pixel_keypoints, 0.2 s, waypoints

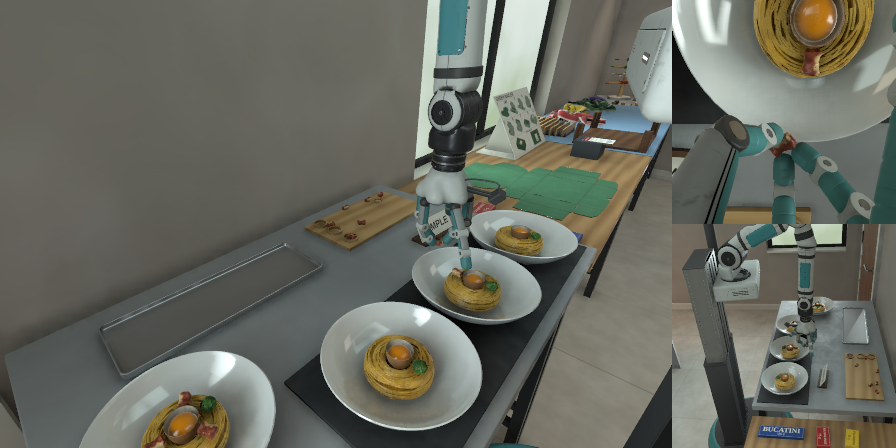R 209 27 718, 3 88 47, -99 -4 14, 14, tips 0 -15 147, 106 -35 135, 8 12 147, -9 12 147, -106 -34 135. Base. Camera 456, -3 -89 -46

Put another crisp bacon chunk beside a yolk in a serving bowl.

R625451431622539435611538434t500503498i500500500m500499500r500498499l500500500 B500500500
